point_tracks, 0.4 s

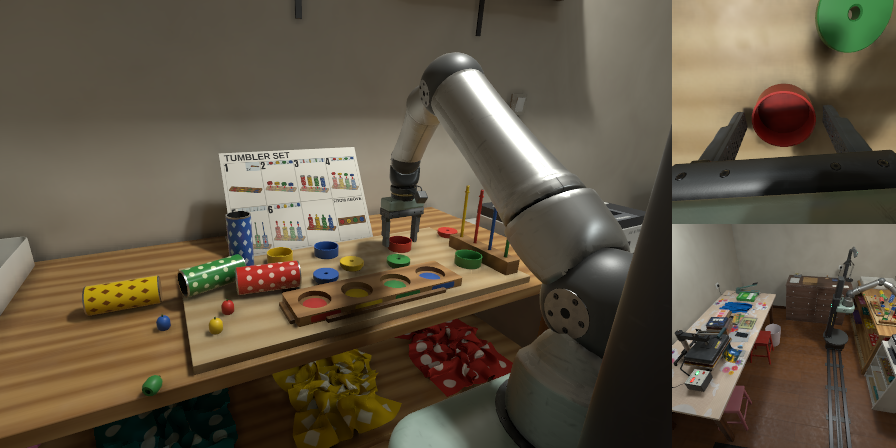R 177 43 1028, -1 95 33, -91 13 -40, 81. Base. Camera 419, 1 -95 -33
0: (401.9, 196.6, 0.989)
1: (413.9, 236.0, 1.048)
2: (383.4, 241.3, 1.008)
base: (0.000, 0.000, 0.000)

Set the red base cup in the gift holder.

0: (402.0, 196.1, 0.988)
1: (411.1, 236.0, 1.044)
2: (386.6, 240.2, 1.011)
